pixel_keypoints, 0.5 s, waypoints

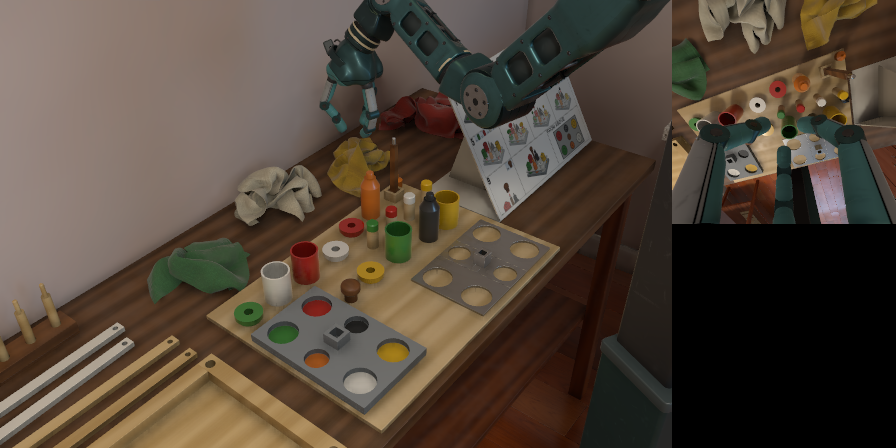R 39 -185 1336, 5 81 58, 100 -4 -4, 37, tips 0 -27 152, 23 13 152, -23 13 152. Base. Camera 887, -5 -81 -59

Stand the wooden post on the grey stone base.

R551245569540326575564335557t500500500i500500500m500500500 B500500500
